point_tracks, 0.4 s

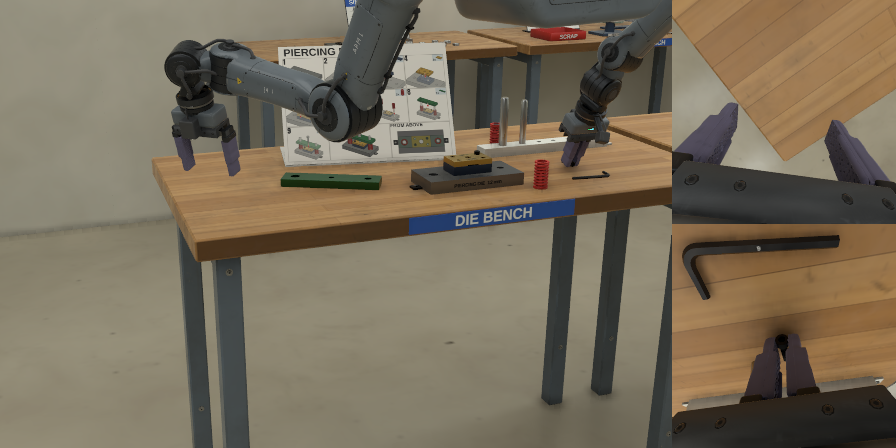R 551 -152 2095, -14 73 67, -94 12 -32, 12. L -241 -114 1720, 13 85 52, 89 13 -43, 94. Base. Camera 566, -1 -95 -32
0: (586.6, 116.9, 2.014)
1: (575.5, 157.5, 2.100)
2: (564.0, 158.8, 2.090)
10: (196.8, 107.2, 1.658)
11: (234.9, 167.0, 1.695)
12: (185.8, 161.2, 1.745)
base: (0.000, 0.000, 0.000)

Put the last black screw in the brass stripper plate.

0: (581.9, 102.8, 1.988)
1: (564.6, 141.8, 2.078)
2: (559.4, 144.5, 2.067)
10: (197.0, 107.3, 1.658)
11: (235.2, 167.0, 1.696)
12: (186.0, 161.2, 1.745)
